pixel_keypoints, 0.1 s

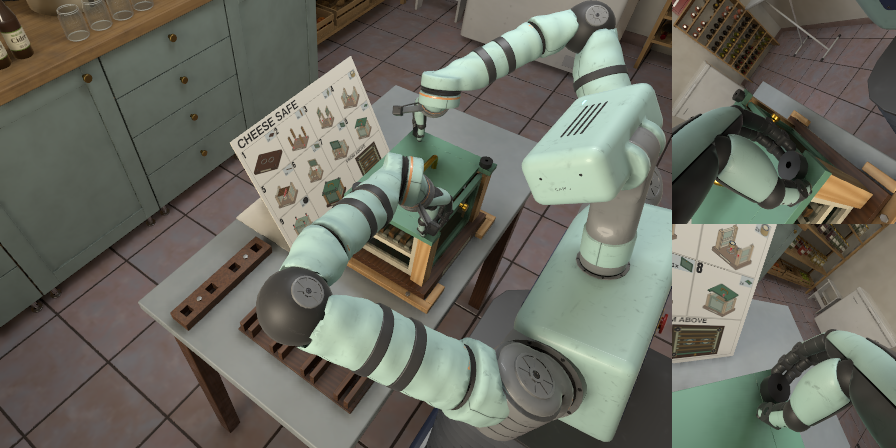R 190 -212 1117, 0 65 76, 5 -76 65, 28, tips 13 19 104, 20 59 106, 6 60 105. L 181 4 929, 1 65 76, -74 51 -43, 29, tips 13 -18 104, 20 -60 105, 6 -60 105. Base. Camera 917, 0 -65 -76

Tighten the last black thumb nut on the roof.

R589292501582365507582354494t500507500i500494499m500492500 L604433501586509503601493500t500494499i500502500m500502499 B500500500
